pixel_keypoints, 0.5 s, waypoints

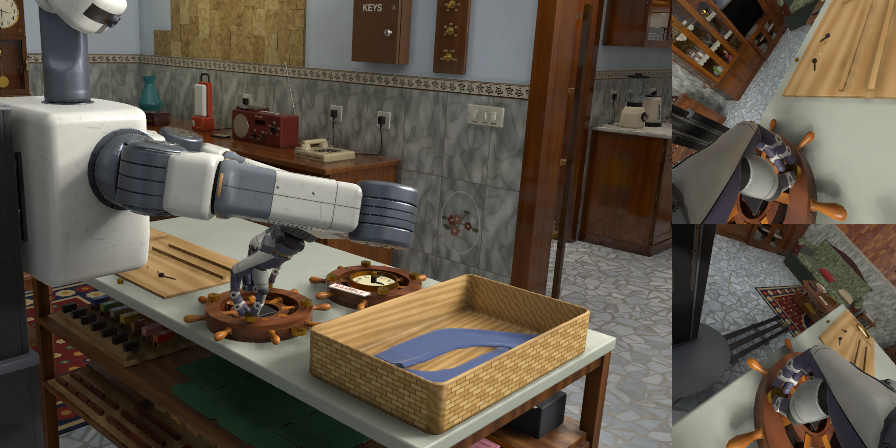R -172 170 1457, -3 97 25, -92 -13 38, 9, tips 14 36 124, 24 60 126, 6 60 126, -10 40 66, -21 39 59. L -156 121 1651, -2 97 25, 99 0 11, 6, tips 15 -36 124, 24 -58 125, 6 -56 124, -10 -40 66, -21 -39 60. Base. Camera 599, 3 -97 -25

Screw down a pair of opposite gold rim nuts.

R415535499420622501410619497t502500500i500498499m500495498r500500500l500500500 L431498499437573501424575497t499501500i500500500m501490505r500500500l500500500 B500500500
